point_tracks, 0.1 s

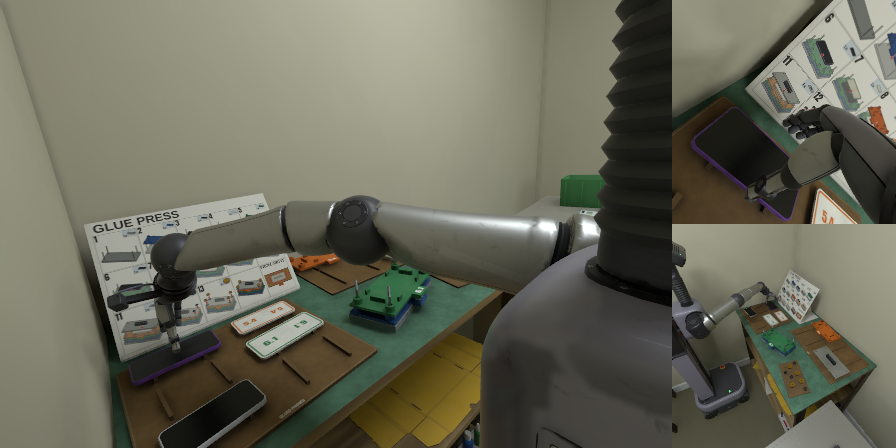R -312 212 568, 4 98 18, -62 -12 77, 81, tips 13 -7 104, 18 86 105, 4 86 105, -10 87 102. Base. Camera 366, -10 -97 -24
0: (160.8, 274.6, 0.546)
1: (175.4, 346.7, 0.529)
2: (164.9, 324.9, 0.607)
3: (0.013, -0.007, 0.104)
4: (0.018, 0.086, 0.105)
5: (0.004, 0.086, 0.105)
6: (-0.010, 0.087, 0.102)
base: (0.000, 0.000, 0.000)

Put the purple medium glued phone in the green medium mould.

0: (162.4, 282.8, 0.547)
1: (176.5, 355.3, 0.529)
2: (165.8, 332.2, 0.607)
6: (-0.010, 0.088, 0.102)
